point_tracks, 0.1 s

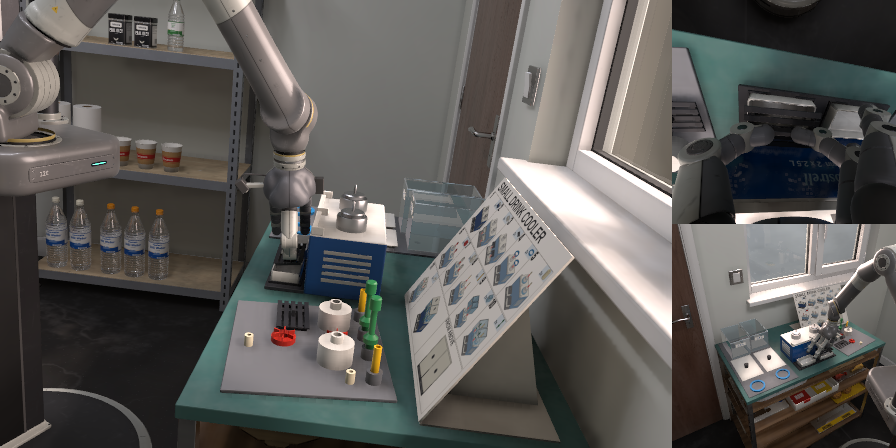R -91 51 1255, -2 92 40, -5 -40 92, 20, tips 0 -24 157, 30 104 172, 0 19 160, -30 103 172. Base. Camera 507, 11 -95 -31
0: (288.7, 192.0, 1.207)
1: (289.0, 253.0, 1.236)
2: (289.3, 244.2, 1.273)
3: (0.000, -0.024, 0.157)
4: (0.030, 0.104, 0.172)
5: (0.000, 0.019, 0.160)
6: (-0.030, 0.103, 0.172)
base: (0.000, 0.000, 0.000)

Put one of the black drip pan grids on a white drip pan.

0: (288.0, 193.0, 1.209)
1: (288.2, 252.2, 1.245)
2: (288.7, 246.7, 1.268)
3: (0.000, -0.022, 0.156)
5: (0.000, 0.015, 0.158)
6: (-0.030, 0.104, 0.172)
